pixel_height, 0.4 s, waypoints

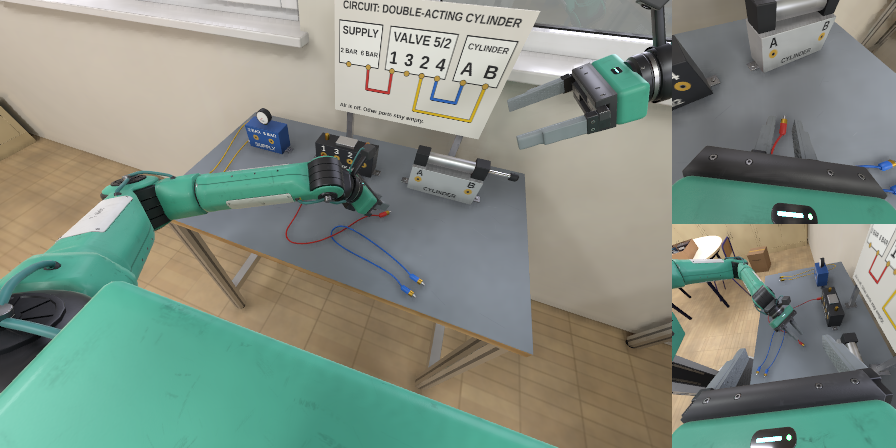R 294 227 388, -80 56 22, 29 4 96, 110. L 115 507 474, 66 68 33, 45 0 -89, 26. Base. Camera 571, 0 79 62, 100 0 0

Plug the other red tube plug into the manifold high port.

R520119343500500500500 L381212016499501500500 B500500500
